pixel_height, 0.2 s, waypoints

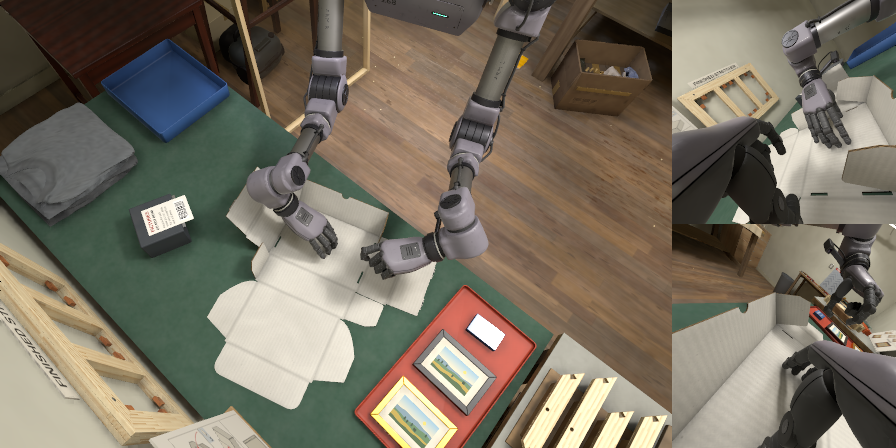R -31 1032 463, 1 100 -2, 91 -2 -41, 96, tips 16 -9 123, 26 106 124, 5 108 125, -16 106 122, -39 101 104. L 128 946 349, -36 93 -6, 92 37 10, 33, tips 16 -13 111, 24 -79 112, 5 -44 74, -11 -40 66, -27 -38 60. Base. Camera 1047, 3 90 43, 100 -3 0

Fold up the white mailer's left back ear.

R312233003504500503490t500502500i500501500m500489503r500500500l500501500 L379284077499495492499t500500500i500499500m500499500r500500500l500500500 B500500500
